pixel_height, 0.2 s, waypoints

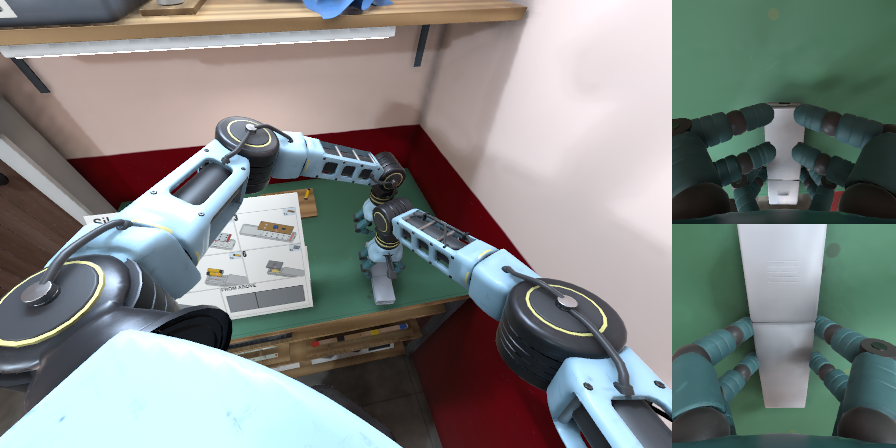R 122 609 343, 0 100 0, -100 0 -5, 42, tips 18 -29 130, 19 29 131, -19 29 130, -19 -29 131. L 114 574 445, 0 100 0, 100 0 6, 13, tips 19 14 109, 19 -15 109, -19 -14 109, -19 14 109. Base. Head 31 50. Camera 631, 0 77 64, 100 0 0

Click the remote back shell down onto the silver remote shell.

R379268021499500500483t500500501i500499500m500499500r500499500 L374232048500500500500t500500500i500500500m500500499r500500500 B500500500
